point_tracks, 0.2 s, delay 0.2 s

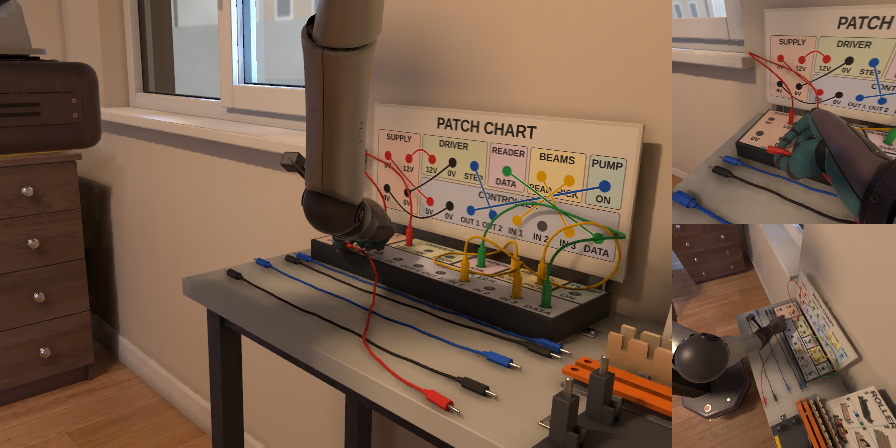R 17 31 1023, -25 57 79, 71 -45 55, 0, tips 15 36 124, 16 59 125, 6 44 70, -10 41 62, -21 39 57. Base. Camera 332, 1 -97 -25
0: (366.6, 197.9, 0.929)
1: (340.9, 245.4, 1.018)
2: (349.6, 239.6, 1.029)
3: (0.015, 0.036, 0.124)
4: (0.016, 0.059, 0.125)
5: (0.006, 0.044, 0.070)
6: (-0.010, 0.041, 0.062)
7: (-0.021, 0.039, 0.057)
base: (0.000, 0.000, 0.000)

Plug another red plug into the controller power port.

0: (355.2, 167.7, 0.905)
1: (346.2, 224.5, 0.994)
2: (353.3, 216.6, 1.004)
3: (0.016, 0.042, 0.122)
4: (0.017, 0.053, 0.124)
5: (0.006, 0.044, 0.066)
6: (-0.010, 0.042, 0.058)
7: (-0.021, 0.040, 0.054)
